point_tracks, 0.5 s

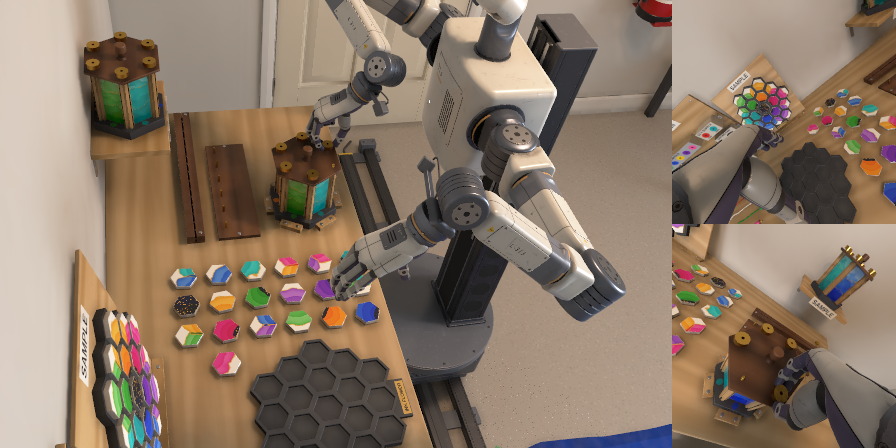R -18 -184 1562, -10 67 73, -99 0 -13, 18, tips 12 30 124, 24 62 125, 6 63 125, -10 41 57, -21 41 52. L 58 90 1130, -11 67 74, 97 -8 22, 96, tips 15 12 123, 21 -106 124, 4 -106 125, -13 -107 122, -28 -104 102. Base. Camera 1197, 11 -66 -74
0: (332.1, 99.9, 1.473)
1: (335.2, 142.3, 1.564)
2: (318.6, 142.0, 1.559)
3: (0.012, 0.030, 0.124)
4: (0.024, 0.062, 0.125)
5: (0.006, 0.063, 0.125)
6: (-0.010, 0.041, 0.057)
7: (-0.021, 0.041, 0.052)
10: (381.9, 229.6, 1.041)
11: (403.9, 274.0, 1.143)
12: (336.3, 281.1, 1.118)
13: (0.015, 0.012, 0.123)
14: (0.021, -0.106, 0.124)
15: (0.004, -0.106, 0.125)
16: (-0.013, -0.107, 0.122)
17: (-0.028, -0.104, 0.102)
base: (0.000, 0.000, 0.000)

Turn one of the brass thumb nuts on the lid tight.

0: (332.5, 100.3, 1.472)
1: (335.6, 146.4, 1.555)
2: (318.4, 138.0, 1.568)
3: (0.012, 0.024, 0.125)
4: (0.024, 0.069, 0.126)
5: (0.006, 0.069, 0.125)
6: (-0.010, 0.040, 0.058)
7: (-0.022, 0.040, 0.053)
10: (381.9, 230.0, 1.041)
11: (403.8, 274.3, 1.142)
12: (336.2, 281.3, 1.117)
